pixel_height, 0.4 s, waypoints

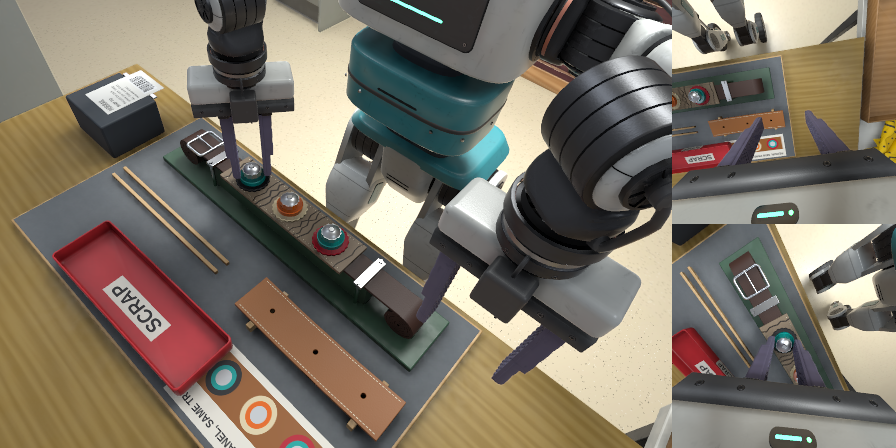R -95 498 482, 0 100 0, 98 0 19, 35. L 156 401 173, 0 100 0, 74 0 -67, 78. Base. Camera 602, 6 79 60, 100 -7 0

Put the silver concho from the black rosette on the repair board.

R251165104500593500500 L465336202 B500500500
